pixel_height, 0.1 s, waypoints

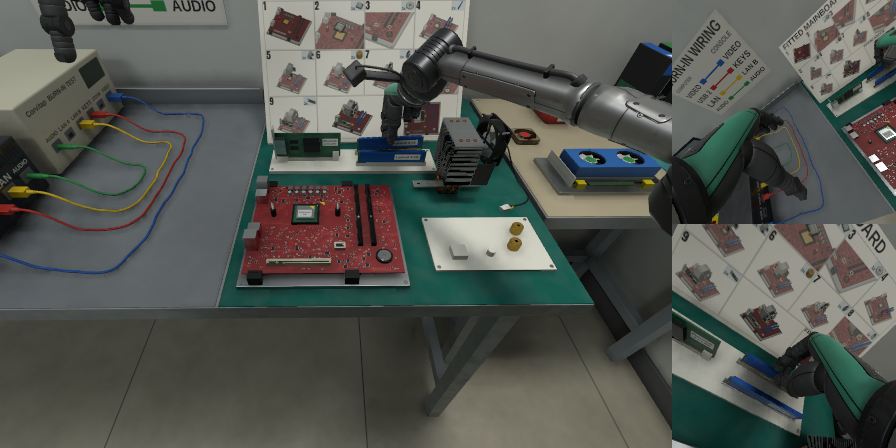R 110 350 583, 0 100 9, -3 -9 100, 0, tips 15 40 124, 25 54 126, 6 54 125, -9 41 58, -21 40 53. L -243 104 376, 0 100 0, 2 0 -100, 96, tips 15 12 123, 21 -106 124, 4 -106 125, -13 -107 122, -28 -104 102. Base. Camera 402, 0 72 70, 100 -1 0

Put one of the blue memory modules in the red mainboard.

R392121086500500500500t508550464i492471484m498477484r500500499l500501499 L093026298 B500500500
